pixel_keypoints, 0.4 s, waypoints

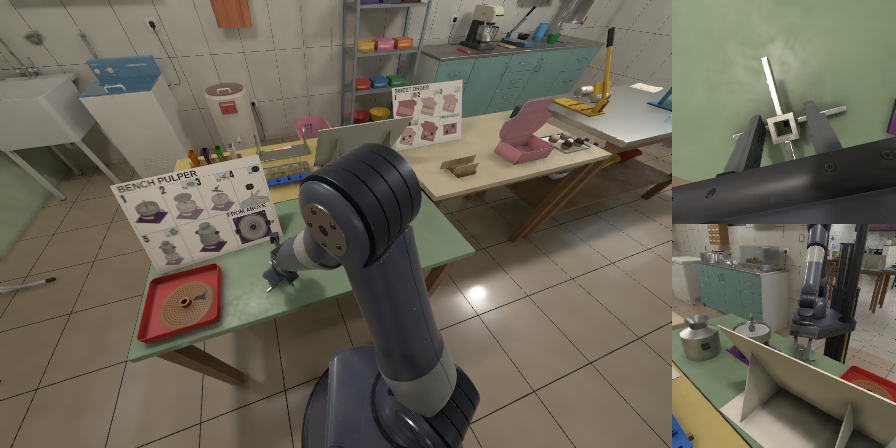R -174 163 717, -30 39 87, 69 -54 48, 43. Camera 675, 0 -66 -75

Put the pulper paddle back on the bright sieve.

R449562500441579510448570490
